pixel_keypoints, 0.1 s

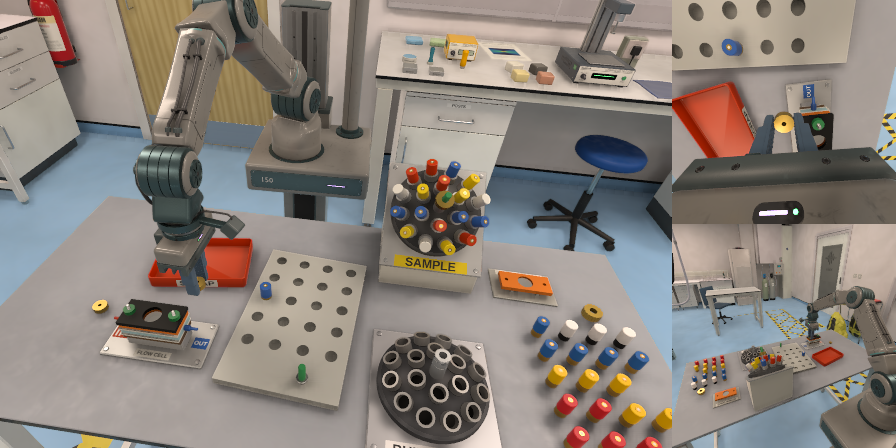R -243 100 703, -5 77 63, -15 62 -77, 25. Camera 653, 5 -77 -63

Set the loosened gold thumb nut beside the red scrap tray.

R361500533379569522364587537
